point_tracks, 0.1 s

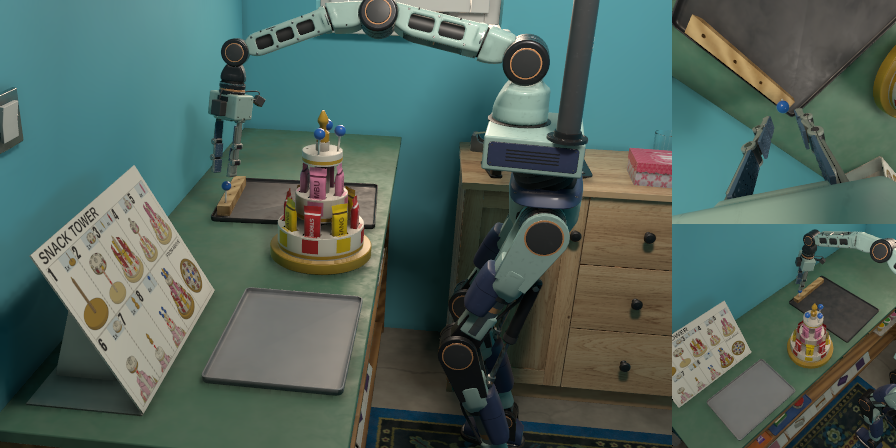R -278 -145 1965, -13 96 25, 80 25 -55, 40. Base. Camera 1518, 2 -92 -39
0: (228.3, 117.2, 1.935)
1: (215.0, 162.5, 1.981)
2: (232.3, 167.6, 1.949)
base: (0.000, 0.000, 0.000)

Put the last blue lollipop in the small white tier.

0: (230.0, 128.4, 1.949)
1: (217.0, 173.3, 1.994)
2: (233.4, 178.2, 1.963)
